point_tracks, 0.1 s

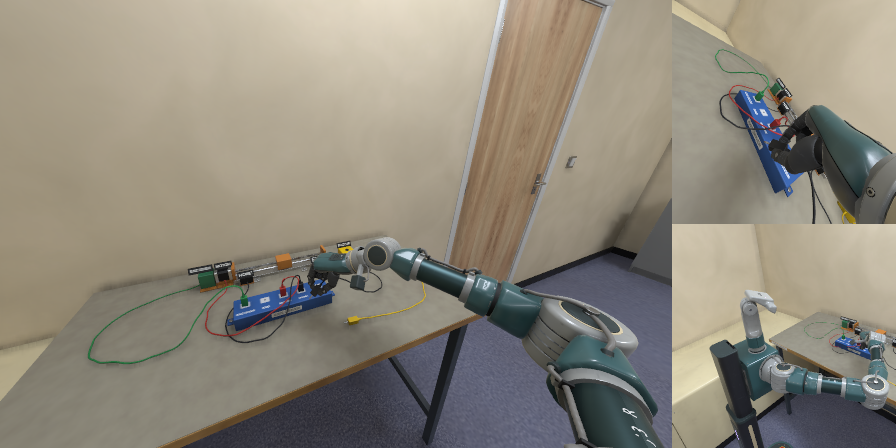R -51 177 621, -32 79 52, -86 -47 19, 3, tips 19 35 124, 15 61 126, 6 45 63, -10 43 56, -22 42 51. Base. Head -17 23. Camera 520, 0 -92 -39
0: (330.1, 256.1, 0.559)
1: (320.2, 289.1, 0.619)
2: (313.2, 284.8, 0.624)
3: (0.019, 0.035, 0.124)
4: (0.015, 0.061, 0.126)
5: (0.006, 0.045, 0.063)
6: (-0.010, 0.043, 0.056)
7: (-0.022, 0.042, 0.051)
base: (0.000, 0.000, 0.000)
head: (-0.296, 0.395)

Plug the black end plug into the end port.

0: (307.7, 263.4, 0.525)
1: (301.8, 291.0, 0.603)
2: (294.8, 288.3, 0.602)
3: (0.019, 0.068, 0.107)
4: (0.022, 0.027, 0.108)
6: (-0.010, 0.044, 0.056)
7: (-0.021, 0.042, 0.051)
head: (-0.295, 0.393)
